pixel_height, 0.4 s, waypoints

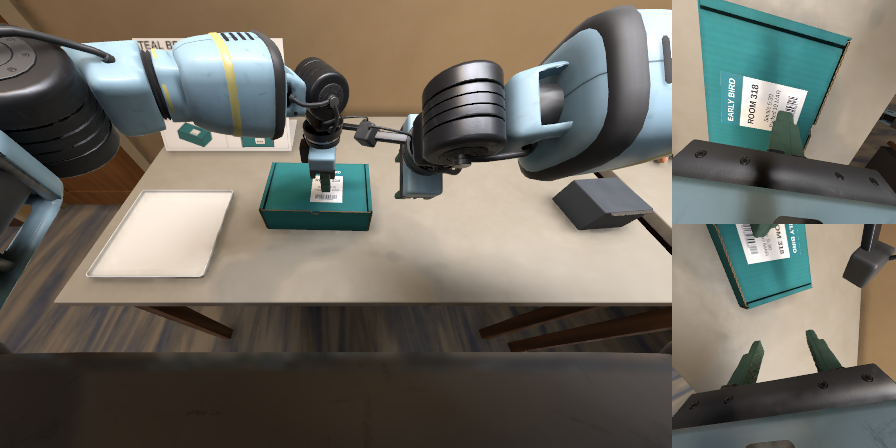R 124 296 316, 2 85 53, 2 -53 85, 60. L -24 374 368, 0 100 -1, -3 -1 -100, 0. Base. Head 0 55. Camera 480, 0 82 57, 100 0 0

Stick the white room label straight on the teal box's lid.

R400176184500500500500 L325195088500500500500 B500500500
